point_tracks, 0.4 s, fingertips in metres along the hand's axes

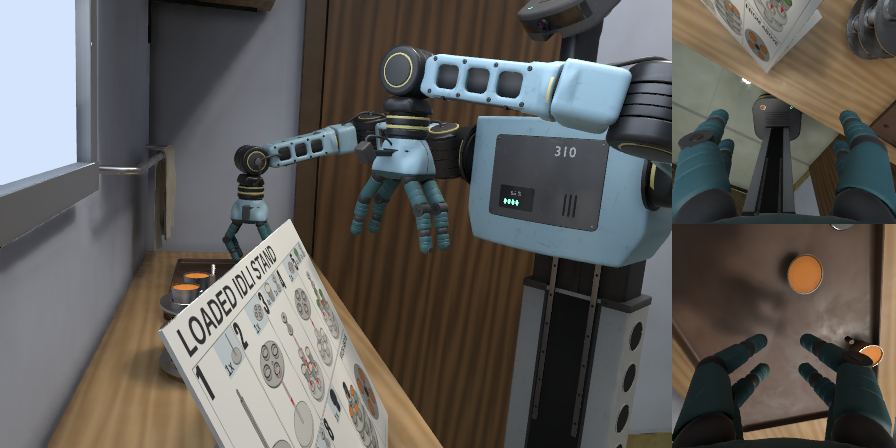R -203 72 1302, -6 98 18, 100 7 -5, 33, tips 19 -25 131, 19 25 131, -19 24 131, -19 -25 131. L 88 13 793, -6 98 17, -67 -17 72, 112, tips 19 66 131, 19 -66 131, -19 -66 131, -19 66 131. Base. Camera 386, 7 -98 -17
0: (249.4, 203.1, 1.280)
1: (236.3, 253.3, 1.303)
2: (258.9, 255.0, 1.300)
3 thumb: (0.019, -0.025, 0.131)
4 index: (0.019, 0.025, 0.131)
5 middle: (-0.019, 0.024, 0.131)
6 ring: (-0.019, -0.025, 0.131)
10: (404.4, 147.1, 0.772)
11: (364.4, 224.4, 0.840)
12: (434.2, 241.3, 0.745)
13 thumb: (0.019, 0.066, 0.131)
14 index: (0.019, -0.066, 0.131)
15 middle: (-0.019, -0.066, 0.131)
16 ring: (-0.019, 0.066, 0.131)
base: (0.000, 0.000, 0.000)

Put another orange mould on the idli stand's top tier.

0: (265.6, 207.0, 1.362)
1: (252.8, 254.0, 1.385)
2: (273.9, 256.0, 1.379)
3 thumb: (0.019, -0.024, 0.131)
6 ring: (-0.019, -0.024, 0.132)
10: (404.5, 147.0, 0.772)
11: (364.4, 224.4, 0.840)
12: (434.2, 241.3, 0.745)
